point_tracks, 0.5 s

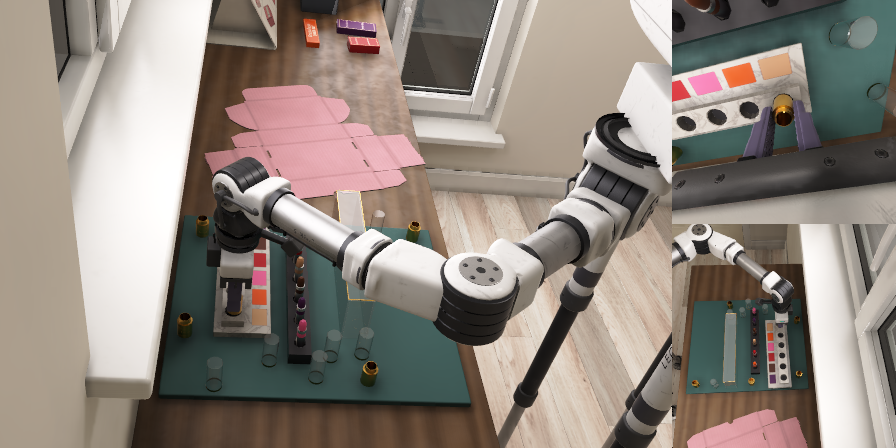R -163 116 1175, -14 77 63, 8 64 -76, 23. Base. Camera 1723, 13 -76 -63
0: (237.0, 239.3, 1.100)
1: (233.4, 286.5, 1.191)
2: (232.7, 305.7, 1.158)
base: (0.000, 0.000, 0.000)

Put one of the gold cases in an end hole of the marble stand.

0: (235.9, 247.3, 1.109)
1: (232.2, 298.4, 1.193)
2: (231.9, 307.6, 1.177)
